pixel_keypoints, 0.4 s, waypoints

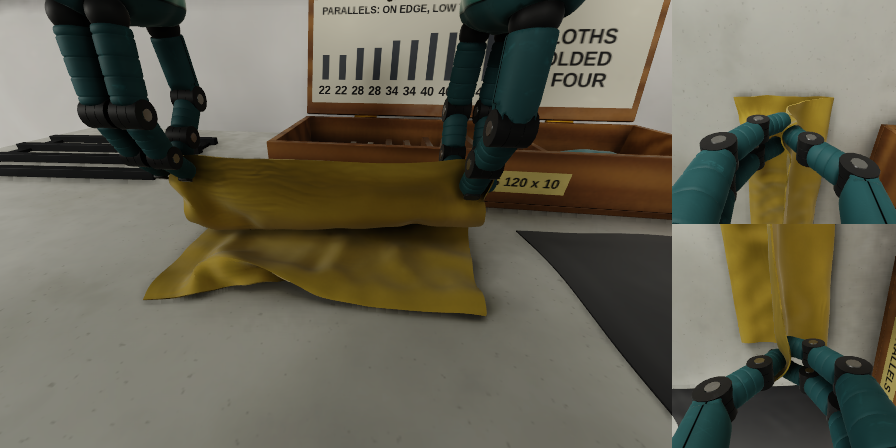R 100 -38 203, -1 87 49, 14 -49 86, 0, tips 0 -6 146, 12 5 147, -12 3 148. L -129 -53 220, 1 86 51, 14 -50 85, 0, tips 0 8 146, 12 -3 147, -12 -6 147. Base. Head 8 30. Camera 155, 0 -87 -50

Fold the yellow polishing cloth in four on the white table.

R693172468639500465629475487t500512494i500492496m500490496 L264173473338456481321472479t500489495i500509496m500509496 B500500500
